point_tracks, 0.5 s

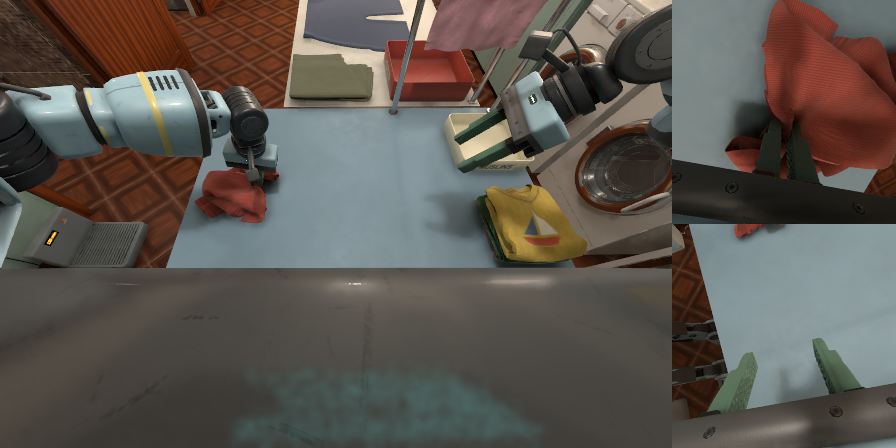R 232 -131 403, -57 30 77, 16 -87 46, 61. L -214 -116 605, -20 44 88, -98 -9 -18, 8. Base. Head 0 63. Camera 1317, 0 -45 -89
0: (551.2, 102.2, 0.311)
1: (466.4, 167.0, 0.384)
2: (461.8, 134.4, 0.422)
10: (249.8, 147.5, 0.500)
11: (250.3, 179.4, 0.602)
12: (261.1, 180.8, 0.607)
base: (0.000, 0.000, 0.000)
head: (-0.001, 1.101)

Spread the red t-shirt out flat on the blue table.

0: (551.2, 102.2, 0.311)
1: (466.4, 166.9, 0.384)
2: (461.8, 134.4, 0.421)
10: (234.4, 125.2, 0.448)
11: (240.5, 164.8, 0.552)
12: (251.9, 165.9, 0.556)
